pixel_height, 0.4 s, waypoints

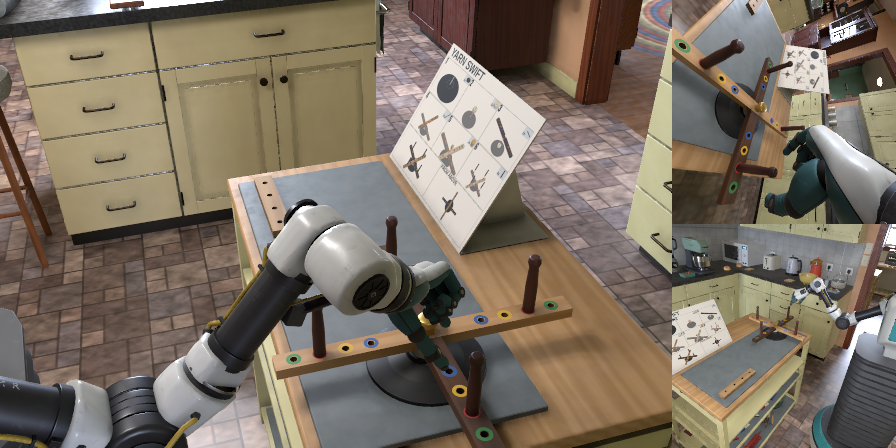R 109 622 682, 53 84 -10, 16 1 99, 40, tips 15 9 125, 15 84 125, 7 44 74, -10 40 66, -21 39 60. Base. Camera 841, -2 55 84, 100 3 0

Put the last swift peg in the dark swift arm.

R389340241500500502500t501500500i500501500m500500500r500500500l500500500 B500500500
